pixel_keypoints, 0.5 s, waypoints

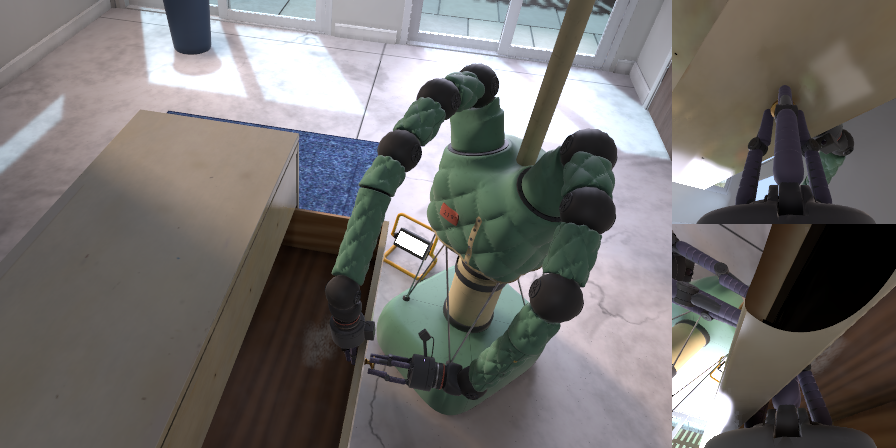R 41 333 1335, 11 75 65, -66 54 -52, 5. L 95 347 1332, -98 -17 11, -18 48 -86, 30. Camera 1692, 5 -73 -68

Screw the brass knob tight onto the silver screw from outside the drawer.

R512652500518694499514701502 L584720500537705501537705499
